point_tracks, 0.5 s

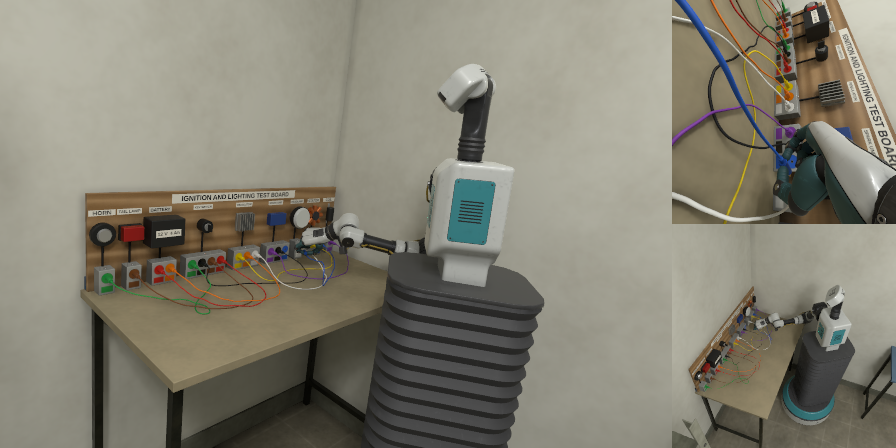R -122 114 1653, -38 61 69, -92 -21 -32, 2, tips 17 35 106, 19 58 108, 7 45 63, -10 43 56, -22 42 51. Base. Camera 555, 12 -97 -22
0: (314.1, 234.0, 1.570)
1: (306.1, 253.1, 1.657)
2: (300.7, 252.0, 1.649)
3: (0.017, 0.035, 0.106)
4: (0.019, 0.058, 0.108)
5: (0.007, 0.045, 0.063)
6: (-0.010, 0.043, 0.056)
7: (-0.022, 0.042, 0.051)
base: (0.000, 0.000, 0.000)

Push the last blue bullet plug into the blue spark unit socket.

0: (306.3, 229.6, 1.606)
1: (295.1, 251.2, 1.676)
2: (290.6, 250.8, 1.665)
3: (0.018, 0.044, 0.101)
4: (0.020, 0.049, 0.103)
